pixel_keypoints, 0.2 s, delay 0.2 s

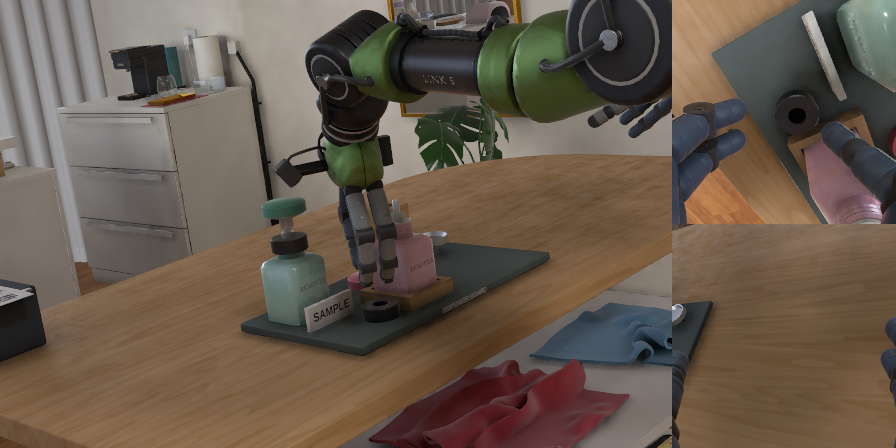R 383 -141 1525, -69 55 46, 53 -3 85, 126, tips 0 -75 146, 12 74 147, -12 74 147. L 34 41 1204, 14 96 23, -24 -19 95, 50, tips 0 34 146, 12 -33 146, -12 -33 147. Base. Camera 407, -14 -96 -23

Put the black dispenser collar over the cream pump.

R850263500760341500794348500 L525417516525566516555587517t500500500i500500500m500500500 B500500500
